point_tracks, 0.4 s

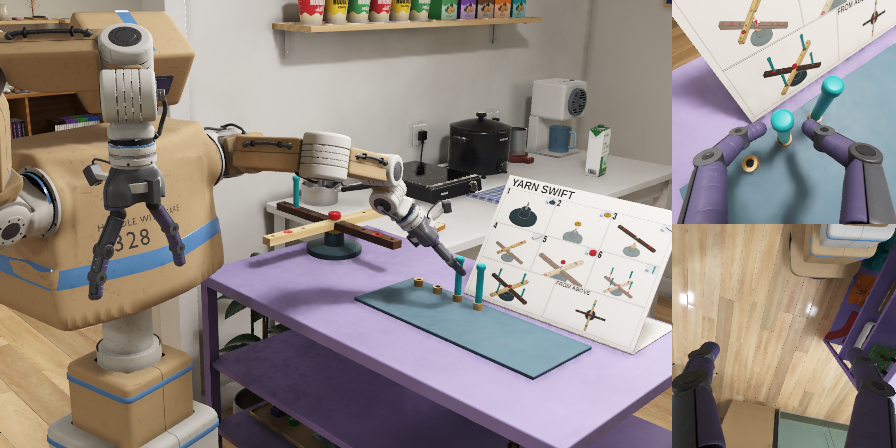R -263 64 1046, -2 95 30, 55 -24 80, 126, tips 0 -74 146, 0 74 147. L 271 94 1753, 68 67 31, 14 30 -95, 35, tips 0 26 146, 0 -26 147. Base. Camera 705, 1 -95 -30
0: (133.5, 184.0, 1.010)
1: (95.6, 287.6, 0.988)
2: (177.9, 255.7, 1.104)
3: (0.000, -0.074, 0.146)
4: (0.000, 0.074, 0.147)
10: (421.4, 229.5, 1.716)
11: (459.5, 269.3, 1.726)
12: (452.5, 260.7, 1.779)
13: (0.000, 0.026, 0.146)
14: (0.000, -0.026, 0.147)
base: (0.000, 0.000, 0.000)

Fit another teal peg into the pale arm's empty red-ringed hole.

0: (133.4, 184.1, 1.010)
1: (95.5, 287.7, 0.987)
2: (177.8, 255.9, 1.104)
10: (422.8, 230.8, 1.717)
11: (460.4, 269.8, 1.731)
12: (454.4, 262.5, 1.776)
13: (0.000, 0.022, 0.146)
14: (0.000, -0.021, 0.147)
